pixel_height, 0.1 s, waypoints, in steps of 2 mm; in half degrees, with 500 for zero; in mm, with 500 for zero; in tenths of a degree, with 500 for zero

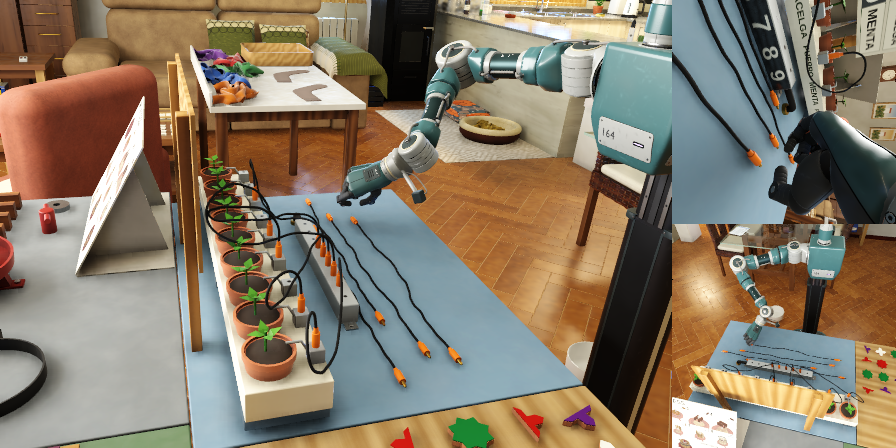R 73 565 1332, -20 80 57, -95 -1 -32, 10, tips 18 29 106, 18 65 107, 6 43 74, -10 40 66, -21 39 59. Base. Camera 1414, 2 42 91, 100 -5 0

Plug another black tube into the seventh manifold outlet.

R353208417503499500499t501499501i500500500m500500499r500500500l500500500 B500500500
